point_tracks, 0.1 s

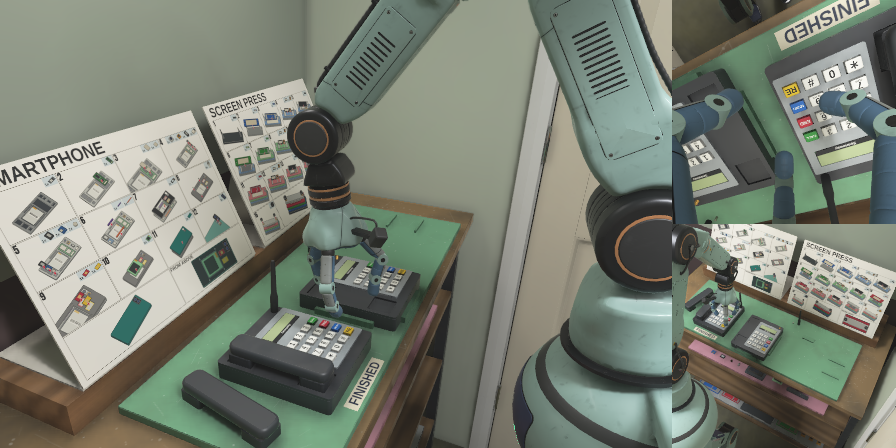R 12 107 782, 13 92 36, -97 19 -14, 67, tips 0 -45 146, 35 20 146, -34 20 146. Base. Camera 526, 2 -91 -41
0: (332.6, 220.6, 0.739)
1: (370.3, 286.9, 0.788)
2: (315.3, 299.1, 0.776)
3: (0.000, -0.045, 0.146)
4: (0.035, 0.020, 0.146)
5: (-0.034, 0.020, 0.146)
base: (0.000, 0.000, 0.000)

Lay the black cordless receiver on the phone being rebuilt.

0: (310.8, 233.0, 0.699)
1: (343.6, 301.4, 0.756)
2: (295.2, 315.6, 0.731)
3: (0.000, -0.037, 0.146)
4: (0.027, 0.016, 0.145)
5: (-0.026, 0.015, 0.145)
